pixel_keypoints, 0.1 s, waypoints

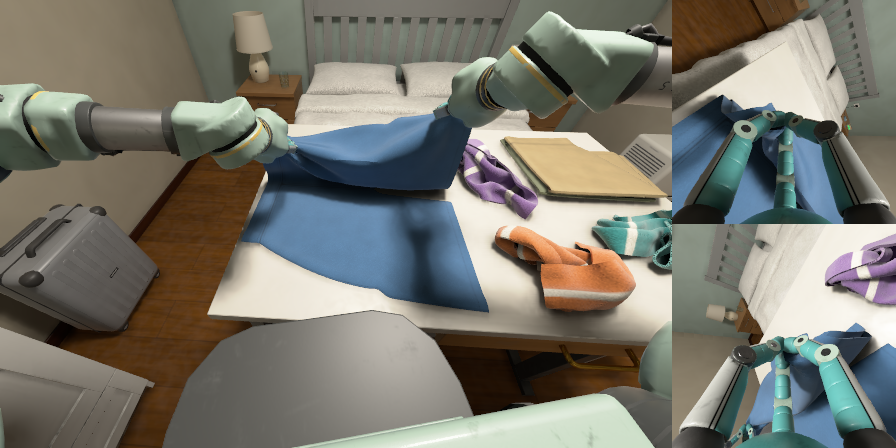R 225 -230 479, 5 -30 95, -3 95 31, 0, tips 0 -5 148, 5 3 145, -11 5 148. L -126 -192 557, 5 -30 95, 3 -95 -30, 0, tips 0 6 147, 6 -1 147, -11 -4 147. Base. Head -8 48. Camera 1259, 0 -67 -75

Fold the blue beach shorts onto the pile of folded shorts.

R647300503617294490613345515t500530478i470482472m537481468 L425367500443349489443392511t500470478i466517466m537518468 B500500500 E500500
